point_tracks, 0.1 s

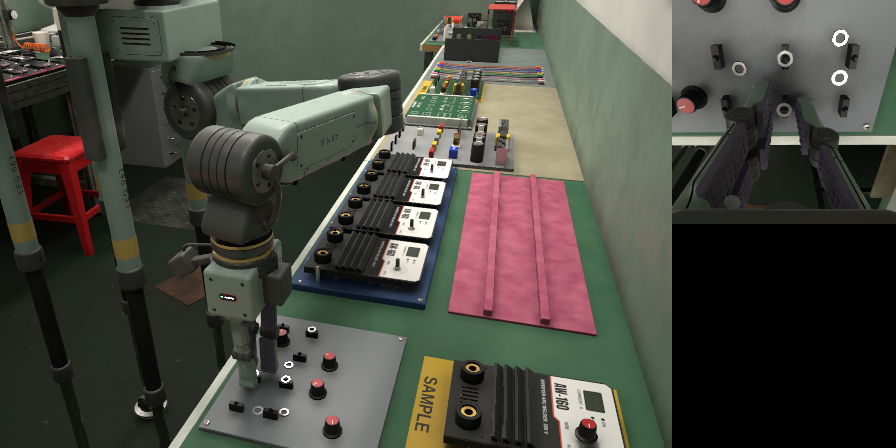R -96 163 644, 0 89 45, -28 43 -86, 19. Base. Camera 1264, 0 -89 -45
0: (244.7, 275.2, 0.590)
1: (259.0, 352.9, 0.660)
2: (245.3, 374.7, 0.627)
base: (0.000, 0.000, 0.000)

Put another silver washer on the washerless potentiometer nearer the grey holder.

0: (244.5, 274.4, 0.589)
1: (257.2, 355.0, 0.656)
2: (247.0, 371.2, 0.631)
